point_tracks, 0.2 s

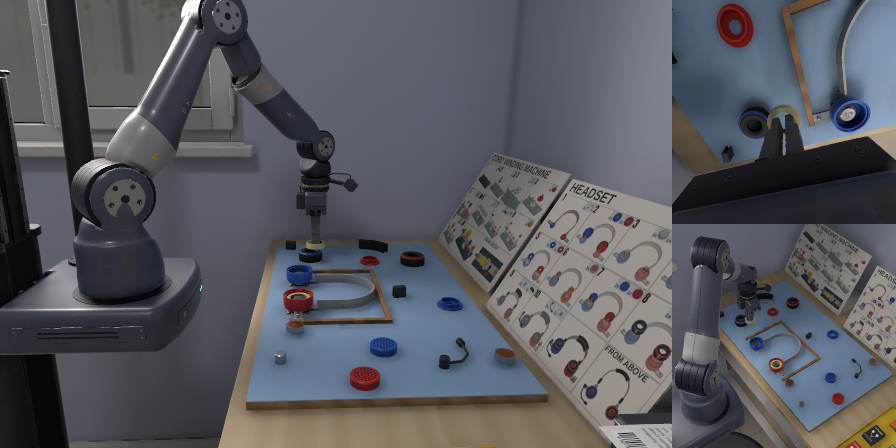R -49 37 1151, -1 97 26, 6 26 -97, 7. Base. Camera 409, 1 -97 -25
0: (314.6, 189.0, 1.120)
1: (314.4, 236.8, 1.164)
2: (314.6, 240.1, 1.138)
base: (0.000, 0.000, 0.000)

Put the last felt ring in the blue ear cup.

0: (308.9, 192.4, 1.072)
1: (308.7, 242.1, 1.117)
2: (308.8, 246.0, 1.087)
base: (0.000, 0.000, 0.001)
